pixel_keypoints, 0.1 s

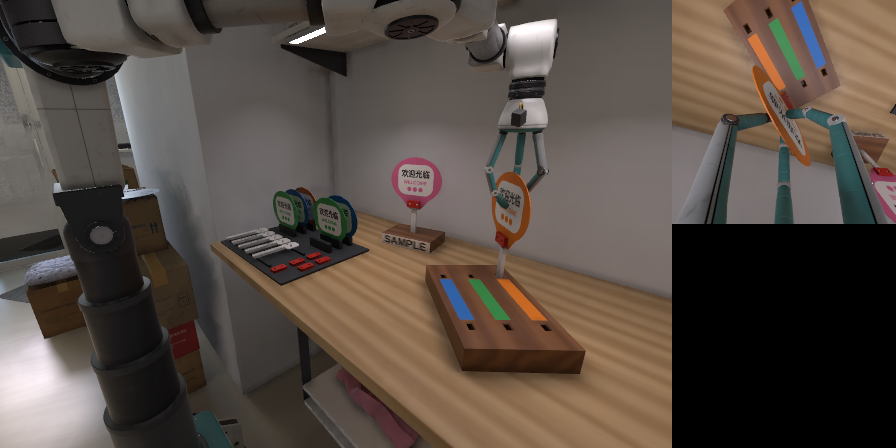R 367 -44 650, 4 95 31, -44 -26 86, 3, tips 0 -7 200, 8 5 200, -6 3 200. Base. Camera 1209, -4 -95 -31

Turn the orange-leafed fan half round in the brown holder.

R681379501675469505669465496t500507498i492495497m508495497 B500500500
